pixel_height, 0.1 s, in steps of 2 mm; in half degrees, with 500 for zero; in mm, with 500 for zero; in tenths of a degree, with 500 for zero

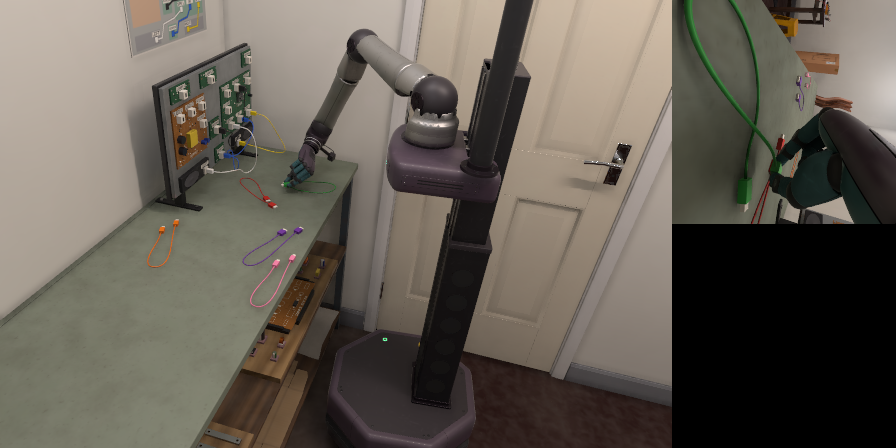R -106 781 1485, -72 62 -31, 38 -3 -93, 2, tips 14 34 124, 16 57 126, 6 44 67, -10 41 60, -21 41 53. Base. Camera 1667, 4 53 85, 100 -7 0

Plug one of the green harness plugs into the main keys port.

R289170460503501500498t502513496i502487495m500500497r500501498l500501498 B500500500
